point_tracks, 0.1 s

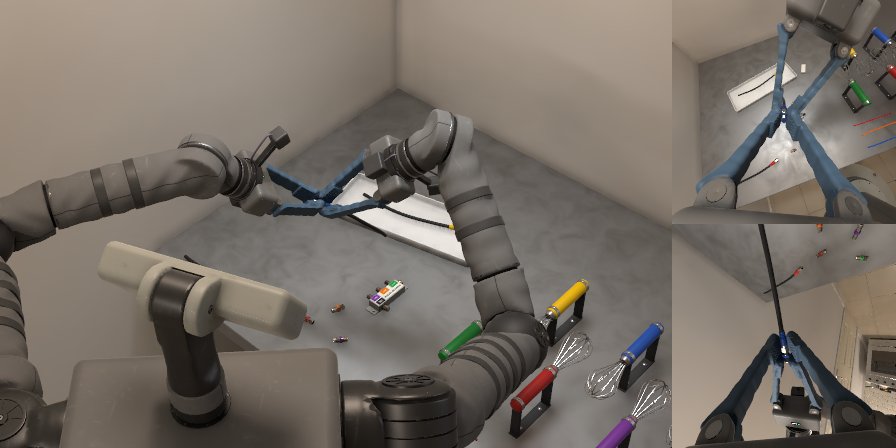R -13 -33 1879, -74 40 54, 19 90 -40, 10. L -41 -37 1857, 65 20 73, 34 79 -51, 8. Camera 1515, -4 -73 -68
0: (381.8, 173.2, 1.814)
1: (325.6, 195.3, 1.885)
2: (328.8, 211.3, 1.873)
10: (259.6, 184.5, 1.769)
11: (313.1, 207.1, 1.850)
12: (307.6, 194.0, 1.864)

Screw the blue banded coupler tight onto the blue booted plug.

0: (381.7, 172.9, 1.814)
1: (326.0, 197.9, 1.883)
2: (328.2, 208.5, 1.875)
10: (260.1, 184.4, 1.769)
11: (315.0, 210.3, 1.846)
12: (306.7, 190.6, 1.868)
